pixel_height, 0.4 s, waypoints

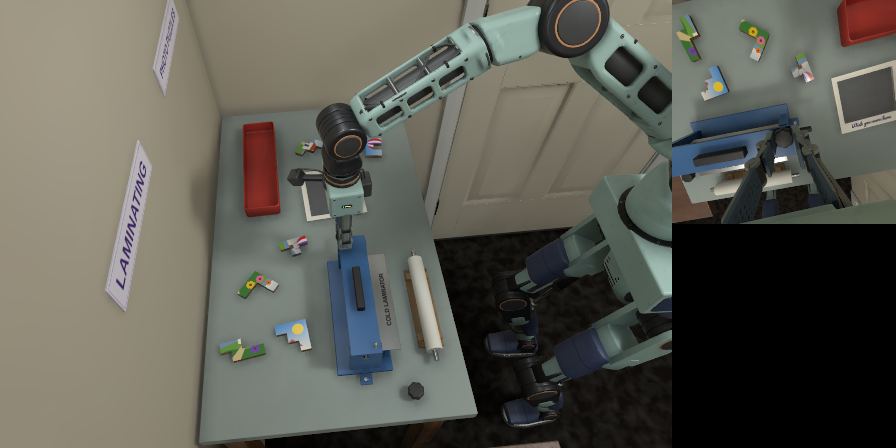R -4 789 535, 0 100 0, -16 0 99, 28. Base. Camera 925, -2 82 58, 100 2 0

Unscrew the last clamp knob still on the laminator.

R341233136500506501513 B500500500
